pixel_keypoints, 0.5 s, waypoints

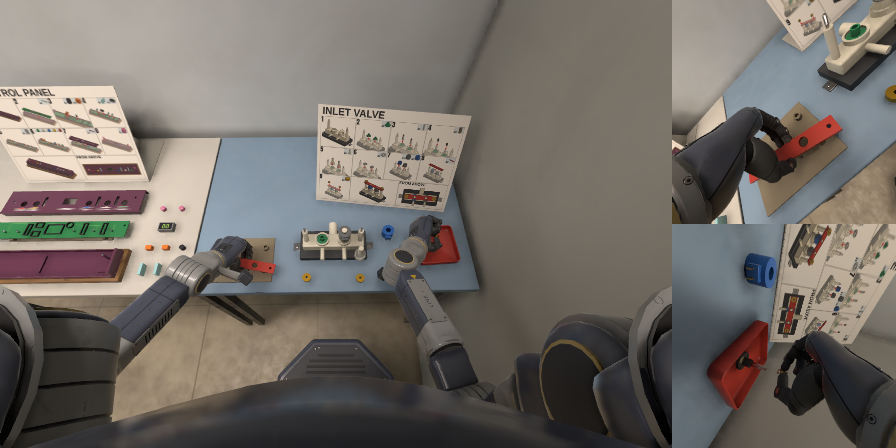R 292 34 819, 85 12 51, -18 -85 50, 0, tips 18 36 106, 20 53 108, 6 44 68, -10 41 61, -21 40 55. L -261 107 818, 1 47 88, -19 86 -46, 22, tips 14 -26 124, 24 -63 125, 5 -63 125, -10 -43 56, -22 -42 51. Base. Head 0 62. Camera 818, 0 -47 -88

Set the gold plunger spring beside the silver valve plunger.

R572514519604524516602515516t500501498i500497499m500500500r500500500l500500500 L394529499406561504409548495t502475492i498511496m500513494r500501500l500500500 B500500500 E499500
